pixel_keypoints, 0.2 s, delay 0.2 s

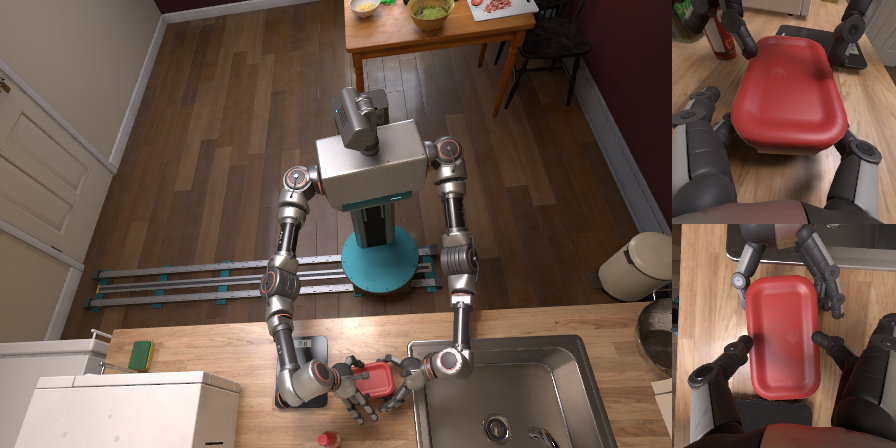R 80 465 1117, 60 33 73, 16 85 -51, 69, tips 0 -46 145, 23 102 130, 0 40 147, -23 103 129. L 138 485 1164, -83 39 39, -16 -85 50, 73, tips 0 49 145, 23 -77 145, 0 -41 146, -23 -77 145. Base. Camera 2205, -14 -49 -86

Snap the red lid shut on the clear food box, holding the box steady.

R502731500523711498529755502t500504500i500501499m500499500r500499500 L579719500540714497546753503t500489500i500499500m500515498r500499500 B500500500
